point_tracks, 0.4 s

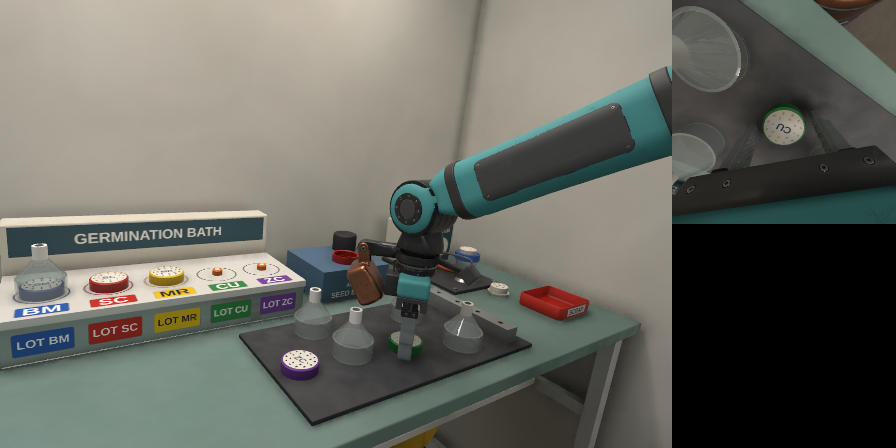R 115 191 705, -9 97 22, -20 20 -96, 73. Base. Camera 354, 9 -97 -22
0: (414.5, 269.8, 0.678)
1: (405.9, 326.6, 0.749)
2: (403.6, 352.3, 0.660)
base: (0.000, 0.000, 0.000)

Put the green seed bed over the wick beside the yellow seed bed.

0: (414.1, 269.8, 0.678)
1: (405.3, 329.6, 0.737)
2: (403.6, 348.6, 0.671)
